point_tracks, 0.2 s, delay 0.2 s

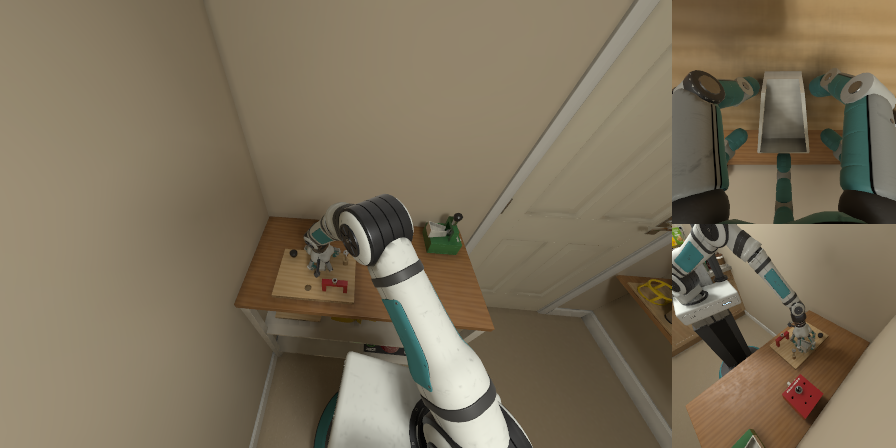R -58 146 997, 3 42 91, -51 -78 37, 88, tips 0 -52 146, 49 -16 146, 31 42 146, -31 42 146, -49 -16 147. Base. Camera 887, 0 -67 -74
0: (319.2, 247.8, 0.888)
1: (327.8, 267.1, 0.977)
2: (315.7, 246.5, 1.017)
3: (0.000, -0.052, 0.146)
4: (0.049, -0.016, 0.146)
5: (0.031, 0.042, 0.146)
6: (-0.031, 0.042, 0.146)
7: (-0.049, -0.016, 0.147)
base: (0.000, 0.000, 0.000)

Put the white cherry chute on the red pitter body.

0: (319.4, 248.3, 0.891)
1: (327.9, 267.3, 0.980)
2: (315.9, 247.1, 1.020)
3: (0.000, -0.051, 0.146)
4: (0.047, -0.016, 0.146)
5: (0.030, 0.041, 0.146)
6: (-0.030, 0.041, 0.146)
7: (-0.047, -0.015, 0.147)
